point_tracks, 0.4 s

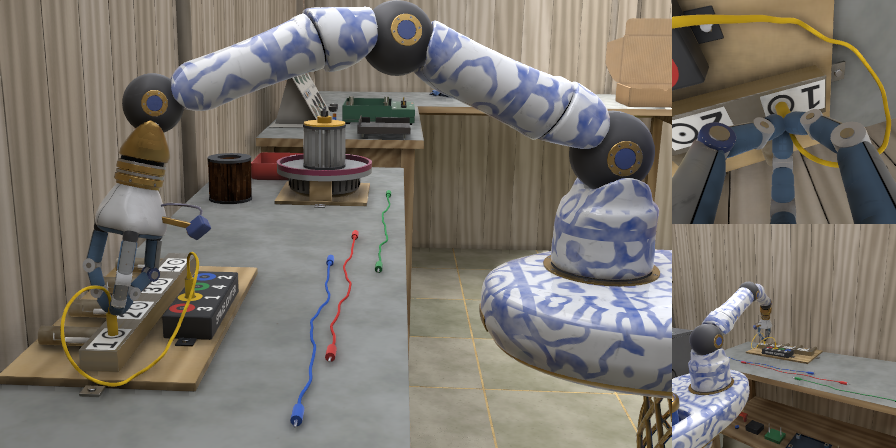R -274 98 1028, -20 98 6, -67 -9 -73, 1, tips 0 -7 145, 9 3 145, -8 3 146. Base. Camera 441, 0 -97 -26
0: (132.7, 207.5, 1.021)
1: (122.2, 301.9, 1.036)
2: (107.8, 301.5, 1.021)
3: (0.000, -0.007, 0.145)
4: (0.009, 0.003, 0.145)
5: (-0.008, 0.003, 0.146)
base: (0.000, 0.000, 0.000)

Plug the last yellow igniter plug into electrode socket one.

0: (132.7, 211.7, 1.022)
1: (121.7, 305.9, 1.037)
2: (107.8, 305.6, 1.022)
3: (0.000, -0.009, 0.145)
4: (0.007, 0.004, 0.144)
5: (-0.006, 0.003, 0.144)
